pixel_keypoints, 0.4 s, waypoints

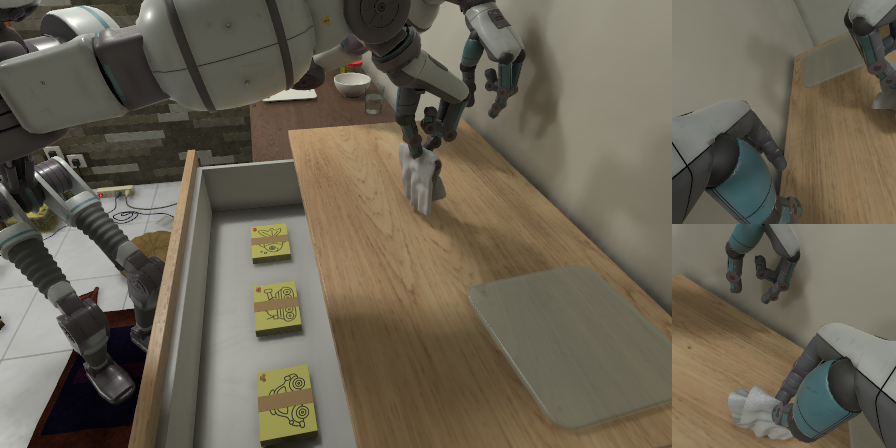R 142 -125 658, -2 75 66, 98 -12 16, 0, tips 22 49 152, 25 68 154, 9 56 79. L 283 -234 780, 0 79 62, -57 -51 64, 22, tips 21 -28 153, 22 -88 155, 9 -54 93. Camera 1377, 1 -79 -62

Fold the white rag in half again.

R601275500582385500594383499t504531486i506467483m500500500 L659220501635314501653325501t500500500i500500500m500500500
